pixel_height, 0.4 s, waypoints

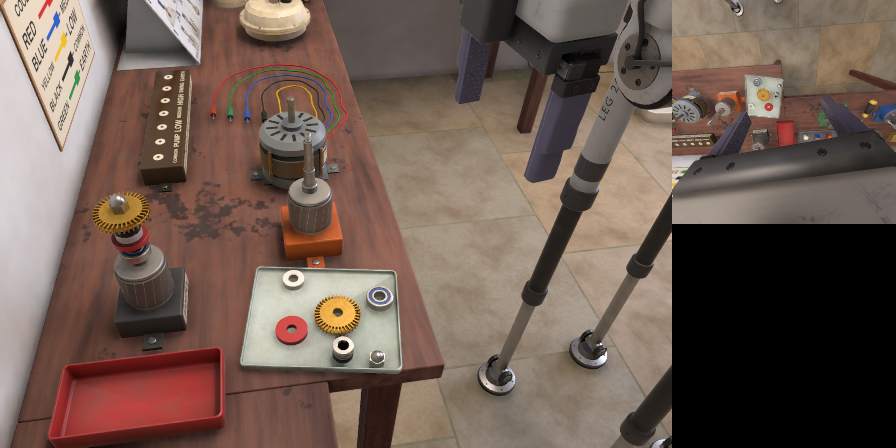R 131 241 361, 0 100 0, 31 0 -95, 99. Camera 609, 1 70 72, 100 -1 0

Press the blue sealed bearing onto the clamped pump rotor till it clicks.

R419184249499513499446
